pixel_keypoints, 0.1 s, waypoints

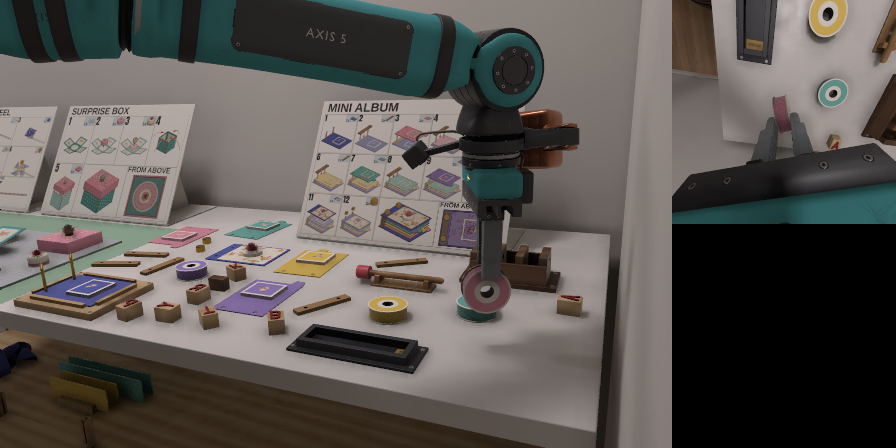R 180 49 692, 5 96 26, 6 -27 96, 19. Base. Camera 345, -5 -96 -27

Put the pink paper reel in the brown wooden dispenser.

R653365658660499662642491643 B500500500
